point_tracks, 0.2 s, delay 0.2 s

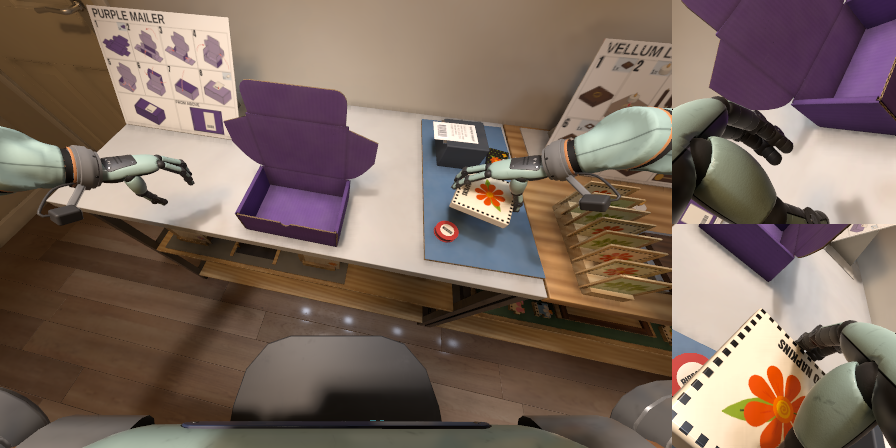R 308 -56 468, 1 50 87, -86 -44 26, 81, tips 13 -21 98, 18 99 99, 3 97 101. L -327 -69 455, 12 39 91, -68 70 -21, 50, tips 12 -8 105, 18 -70 105, 4 -70 105. Base. Head 0 49. Camera 1292, 0 -50 -86
0: (523.9, 151.5, 0.364)
1: (508.0, 206.2, 0.455)
2: (458.4, 186.4, 0.482)
3: (0.013, -0.021, 0.098)
4: (0.018, 0.099, 0.099)
5: (0.003, 0.097, 0.101)
10: (113.7, 148.3, 0.346)
11: (159.7, 200.8, 0.448)
12: (188.1, 177.8, 0.463)
13: (0.012, -0.008, 0.105)
14: (0.018, -0.070, 0.105)
15: (0.004, -0.070, 0.105)
base: (0.000, 0.000, 0.000)
head: (0.001, 0.849)

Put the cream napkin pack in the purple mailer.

0: (466.9, 157.9, 0.357)
1: (462.0, 210.7, 0.450)
2: (413.1, 193.4, 0.471)
3: (0.013, -0.009, 0.103)
4: (0.018, 0.087, 0.103)
5: (0.003, 0.090, 0.103)
10: (113.3, 148.5, 0.345)
11: (159.6, 200.9, 0.448)
12: (187.9, 177.9, 0.462)
13: (0.012, -0.009, 0.105)
14: (0.018, -0.071, 0.105)
